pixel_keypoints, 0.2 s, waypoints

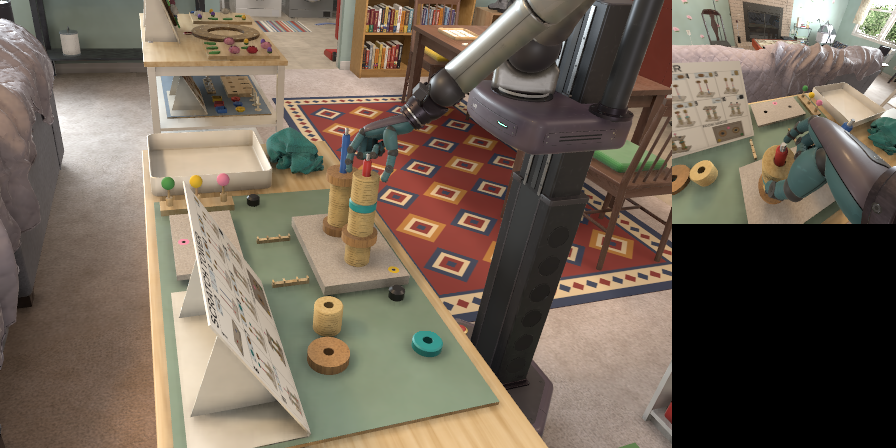R 66 -112 1186, -26 96 8, -91 -27 32, 44, tips 15 7 125, 15 87 125, 7 44 65, -10 42 57, -22 41 51. Base. Camera 773, 8 -86 -51

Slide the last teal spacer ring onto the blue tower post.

R549298474550389473518377475t500498500i501503500m500500506r500499504l501499503 B500500500
